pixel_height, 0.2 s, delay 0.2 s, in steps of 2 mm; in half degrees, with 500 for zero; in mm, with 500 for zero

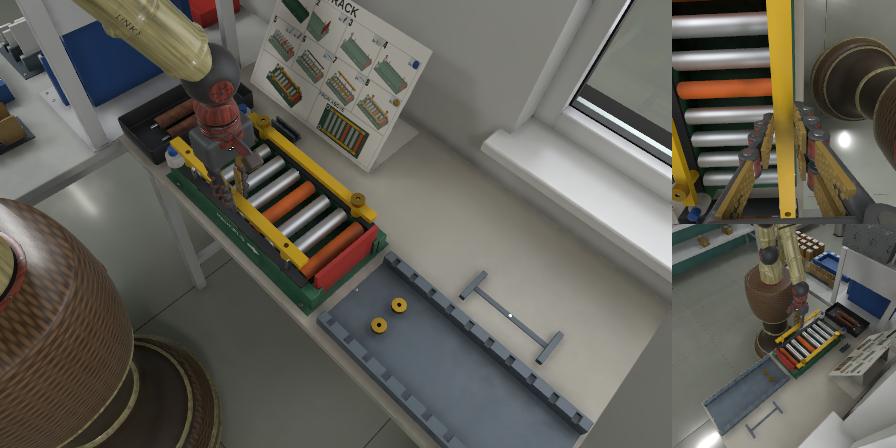R -148 744 546, 0 100 0, -71 0 -71, 21. Camera 1694, 5 84 55, 100 -6 0

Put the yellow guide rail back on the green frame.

R234194473500500499489
